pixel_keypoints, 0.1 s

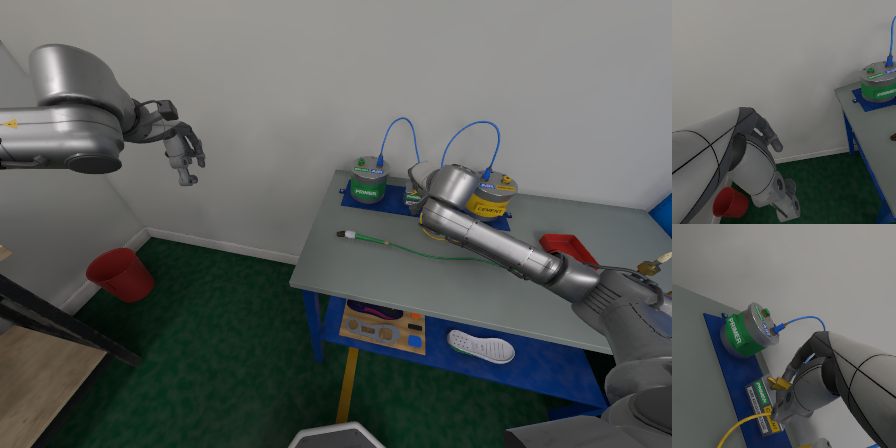R 248 -95 752, 27 33 90, -33 -85 41, 1, tips 18 39 121, 19 65 122, 7 49 68, -11 47 60. L -291 -108 539, 14 68 72, 13 71 -70, 27, tips 15 -21 122, 17 -81 123, 7 -47 80, -11 -44 71. Base. Camera 643, 0 -70 -71

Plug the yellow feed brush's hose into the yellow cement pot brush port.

R602420487602447495599443489t504535479i509464474m500500500r500500500 L328341500361432504366415496t500500500i500500500m500500500r500500500 B500500500
